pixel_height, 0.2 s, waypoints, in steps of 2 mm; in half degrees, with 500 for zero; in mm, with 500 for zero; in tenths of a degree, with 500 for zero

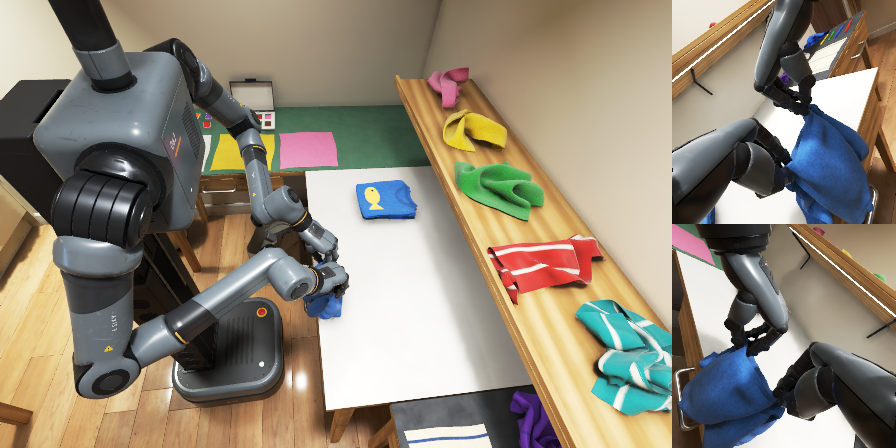R 25 784 424, 11 99 1, 76 -9 64, 0, tips 13 44 122, 24 48 124, 6 54 126, -13 47 121. L 2 804 524, 10 99 1, -91 9 42, 0, tips 18 -40 123, 24 -58 126, 6 -57 126, -13 -48 121. Base. Camera 1721, 4 77 64, 100 -5 0

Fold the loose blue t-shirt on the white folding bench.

R331289462500501502500t509532482i498478489m500485492r499501500 L323262453500499502499t505465480i498524489m500514492r500499500 B500500500
